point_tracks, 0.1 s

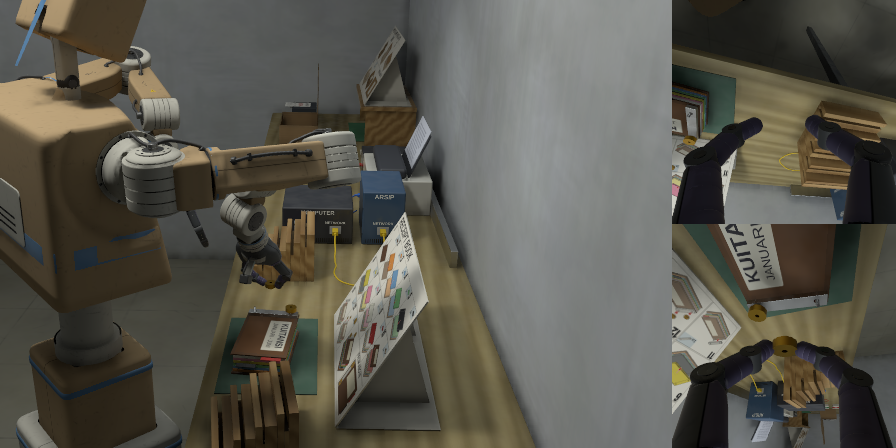R -140 123 1606, 15 61 78, -95 -13 28, 18, tips 0 -17 145, 0 18 146. L -310 29 1747, 30 84 46, -32 -37 87, 40, tips 0 28 146, 0 -28 147. Base. Camera 859, 2 -93 -37
0: (256.5, 248.3, 1.512)
1: (277.8, 282.4, 1.600)
2: (261.1, 279.6, 1.611)
3: (0.000, -0.017, 0.145)
4: (0.000, 0.018, 0.146)
10: (180.7, 191.1, 1.692)
11: (199.0, 230.5, 1.774)
12: (203.3, 240.4, 1.721)
13: (0.000, 0.028, 0.146)
14: (0.000, -0.028, 0.147)
base: (0.000, 0.000, 0.000)

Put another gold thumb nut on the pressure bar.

0: (243.2, 255.9, 1.540)
1: (261.0, 288.3, 1.631)
2: (251.0, 286.7, 1.637)
3: (0.000, -0.008, 0.142)
4: (0.000, 0.002, 0.140)
10: (180.7, 191.1, 1.692)
11: (199.0, 230.6, 1.774)
12: (203.3, 240.5, 1.721)
13: (0.000, 0.029, 0.146)
14: (0.000, -0.029, 0.147)
